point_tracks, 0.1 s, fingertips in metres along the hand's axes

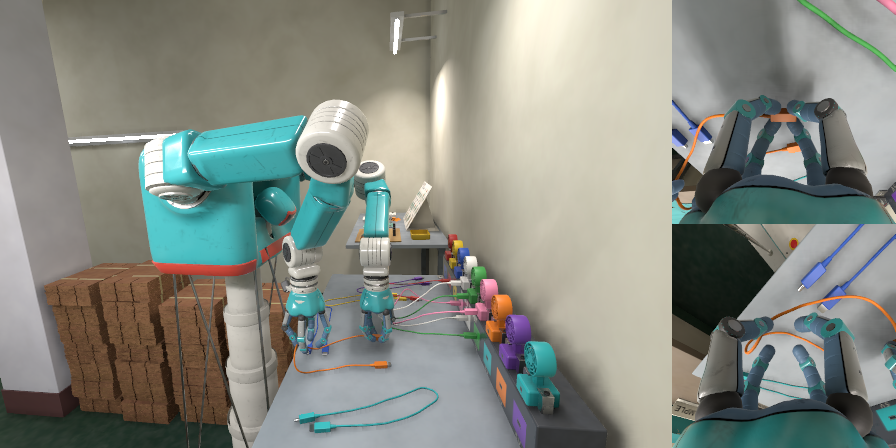R -63 263 766, 4 98 20, 99 -1 -16, 35, tips 0 -24 123, 24 0 123, 0 24 123, -24 0 123. L 103 274 842, 5 98 19, 88 -14 46, 14, tips 0 14 122, 14 0 122, 0 -14 122, -14 0 122. Base. Camera 465, -5 -98 -19
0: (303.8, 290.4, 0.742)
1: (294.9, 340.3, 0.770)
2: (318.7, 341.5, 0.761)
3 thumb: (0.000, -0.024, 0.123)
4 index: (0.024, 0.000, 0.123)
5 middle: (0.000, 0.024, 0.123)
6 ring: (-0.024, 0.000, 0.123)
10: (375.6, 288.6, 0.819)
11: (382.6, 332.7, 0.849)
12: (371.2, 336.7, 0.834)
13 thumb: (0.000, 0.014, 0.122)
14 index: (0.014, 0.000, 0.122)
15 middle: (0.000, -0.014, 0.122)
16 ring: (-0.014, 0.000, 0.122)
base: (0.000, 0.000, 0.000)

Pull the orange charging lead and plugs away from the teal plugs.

0: (303.7, 290.5, 0.742)
1: (294.8, 340.3, 0.770)
2: (318.8, 341.6, 0.761)
3 thumb: (0.000, -0.025, 0.123)
4 index: (0.025, 0.000, 0.123)
5 middle: (0.000, 0.025, 0.123)
6 ring: (-0.025, 0.000, 0.123)
10: (379.8, 288.2, 0.811)
11: (383.9, 333.2, 0.840)
12: (378.2, 336.1, 0.828)
13 thumb: (0.000, -0.003, 0.111)
14 index: (-0.010, 0.000, 0.106)
15 middle: (0.000, 0.011, 0.105)
16 ring: (0.011, 0.000, 0.105)
